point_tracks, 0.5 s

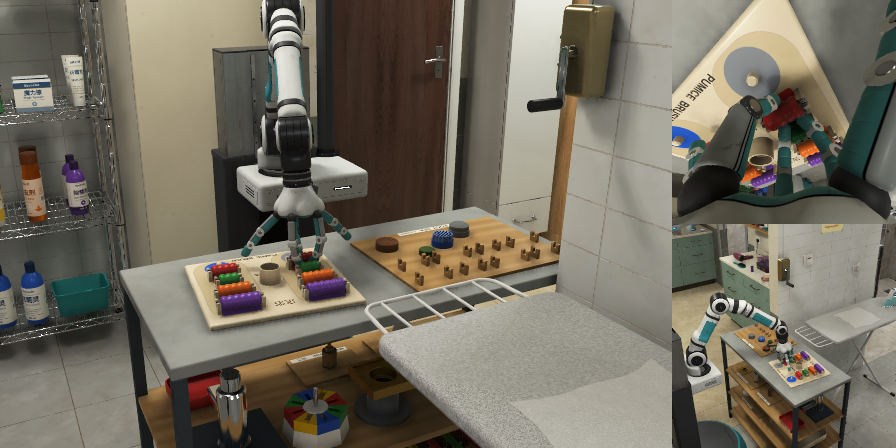R -70 65 1457, 6 97 22, 34 19 -92, 32, tips 0 -22 152, 116 -38 126, 15 21 150, -14 21 150, -112 -36 129. Base. Camera 598, 0 -94 -34
0: (297.4, 198.1, 1.431)
1: (297.8, 251.4, 1.481)
2: (305.2, 257.1, 1.433)
3: (0.000, -0.022, 0.152)
4: (0.116, -0.038, 0.126)
5: (0.015, 0.021, 0.150)
6: (-0.014, 0.021, 0.150)
7: (-0.112, -0.036, 0.129)
base: (0.000, 0.000, 0.000)

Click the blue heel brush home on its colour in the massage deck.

0: (296.5, 173.4, 1.413)
1: (296.1, 227.7, 1.469)
2: (305.4, 233.9, 1.409)
3: (0.000, -0.030, 0.148)
4: (0.114, -0.037, 0.128)
5: (0.019, 0.026, 0.147)
6: (-0.019, 0.027, 0.147)
7: (-0.112, -0.037, 0.129)
